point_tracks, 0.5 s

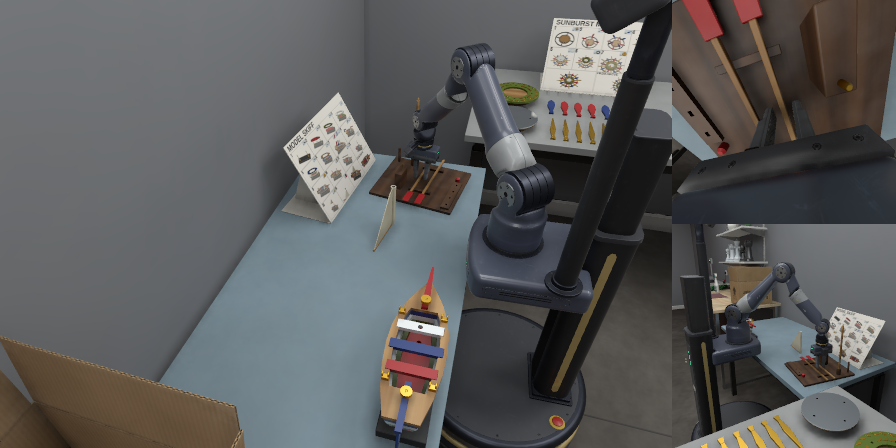R 309 -179 1783, 4 77 63, -89 -27 38, 26. Base. Camera 1788, -4 -77 -64
0: (422.3, 145.0, 1.707)
1: (426.0, 175.3, 1.775)
2: (413.9, 172.4, 1.792)
base: (0.000, 0.000, 0.000)

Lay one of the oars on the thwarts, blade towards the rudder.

0: (422.4, 145.0, 1.707)
1: (422.7, 174.4, 1.779)
2: (417.4, 173.2, 1.787)
